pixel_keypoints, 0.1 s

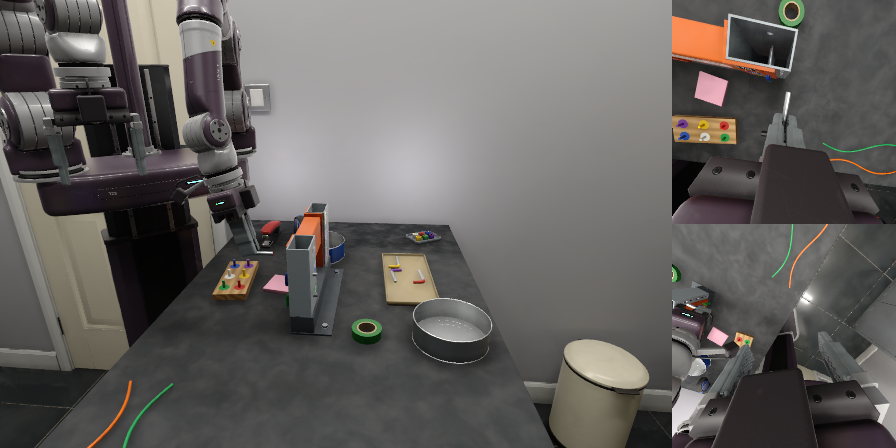R -363 -83 613, 1 94 35, -83 20 -53, 94. L -167 46 751, 26 91 31, -10 35 -93, 7. Base. Camera 501, -1 -94 -35

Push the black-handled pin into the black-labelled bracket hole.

R252300500309413500227427500 L396447520415536524418529514 B500500500
